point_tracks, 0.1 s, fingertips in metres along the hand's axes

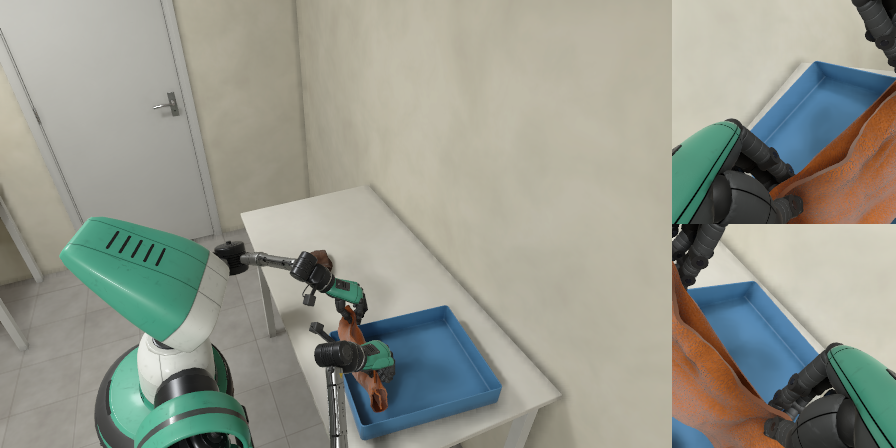R 98 365 1104, 15 76 63, 80 -47 38, 1, tips 17 37 124, 22 54 127, 5 52 127, -12 48 122, -28 49 110. L 52 266 1246, 18 81 55, -98 12 13, 3, tips 16 -36 124, 22 -56 127, 3 -53 128, -13 -48 122, -27 -49 109. Base. Camera 1123, -3 -82 -57
0: (369.7, 341.4, 1.029)
1: (371.1, 372.8, 1.100)
2: (377.7, 367.7, 1.108)
3 thumb: (0.017, 0.037, 0.124)
4 index: (0.022, 0.054, 0.127)
5 middle: (0.005, 0.052, 0.127)
6 ring: (-0.012, 0.048, 0.122)
7 little: (-0.028, 0.049, 0.110)
10: (346.7, 286.5, 1.180)
11: (349.5, 318.5, 1.248)
12: (357.8, 317.7, 1.244)
13 thumb: (0.016, -0.036, 0.124)
14 index: (0.022, -0.056, 0.127)
15 middle: (0.003, -0.053, 0.128)
16 ring: (-0.013, -0.048, 0.122)
17 little: (-0.027, -0.049, 0.109)
base: (0.000, 0.000, 0.000)

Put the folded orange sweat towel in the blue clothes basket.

0: (368.9, 351.2, 1.050)
1: (370.3, 381.2, 1.121)
2: (376.4, 376.5, 1.129)
3 thumb: (0.022, 0.081, 0.097)
4 index: (0.018, 0.024, 0.111)
5 middle: (0.006, 0.036, 0.118)
10: (347.0, 296.5, 1.200)
11: (350.3, 327.3, 1.268)
12: (357.2, 326.7, 1.265)
13 thumb: (0.021, -0.079, 0.099)
14 index: (0.018, -0.025, 0.112)
15 middle: (0.006, -0.034, 0.117)
16 ring: (-0.012, -0.047, 0.122)
17 little: (-0.028, -0.050, 0.109)
